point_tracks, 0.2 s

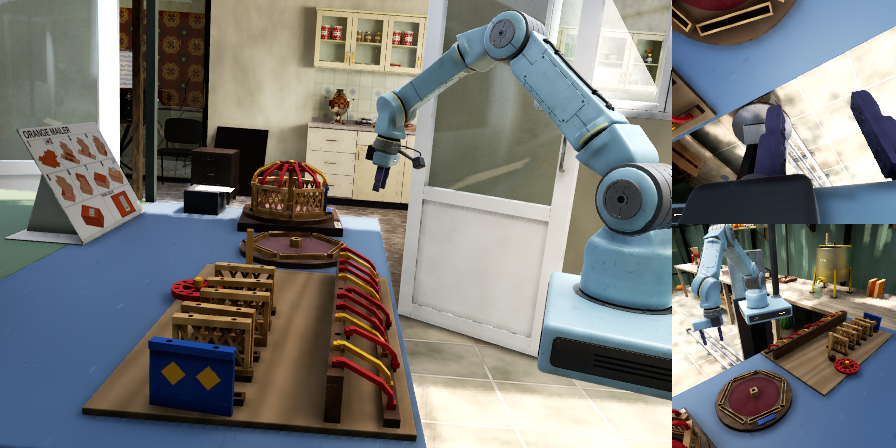R 102 -93 1453, -22 94 26, 32 -18 93, 49. Base. Camera 393, 7 -97 -21
0: (388.0, 137.6, 1.422)
1: (372.6, 186.9, 1.421)
2: (379.8, 183.6, 1.485)
base: (0.000, 0.000, 0.000)

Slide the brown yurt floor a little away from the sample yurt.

0: (367.2, 148.0, 1.418)
1: (350.2, 196.8, 1.419)
2: (357.9, 193.3, 1.481)
